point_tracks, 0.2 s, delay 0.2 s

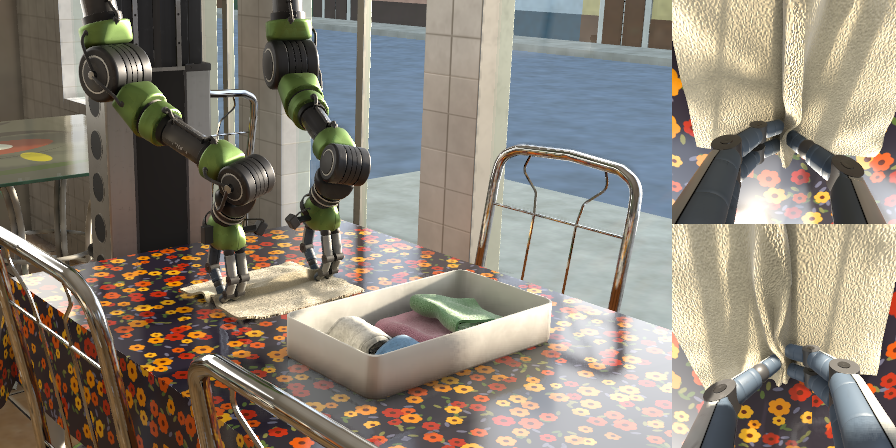R -200 125 1787, -1 96 26, 64 21 -74, 2, tips 0 -10 145, 12 9 146, -12 9 145. L -32 92 1919, -2 96 27, -64 -21 74, 2, tips 0 10 145, 12 -8 147, -12 -9 146. Base. Camera 1391, 2 -96 -26
0: (223.6, 228.4, 1.755)
1: (221.2, 290.5, 1.795)
2: (228.1, 293.8, 1.778)
3: (0.000, -0.010, 0.145)
4: (0.012, 0.009, 0.146)
5: (-0.012, 0.009, 0.145)
10: (319.5, 210.5, 1.887)
11: (315.3, 268.6, 1.927)
12: (322.2, 271.4, 1.911)
13: (0.000, 0.010, 0.145)
14: (0.012, -0.008, 0.147)
15: (-0.012, -0.009, 0.146)
base: (0.000, 0.000, 0.000)

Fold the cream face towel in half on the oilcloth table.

0: (220.0, 212.9, 1.756)
1: (221.6, 277.5, 1.785)
2: (227.6, 279.2, 1.770)
3: (0.000, 0.016, 0.130)
4: (0.012, -0.012, 0.136)
5: (-0.012, -0.009, 0.137)
10: (316.3, 196.4, 1.891)
11: (316.3, 256.8, 1.920)
12: (322.6, 258.2, 1.904)
13: (0.000, -0.017, 0.130)
14: (0.012, 0.014, 0.136)
15: (-0.012, 0.012, 0.136)
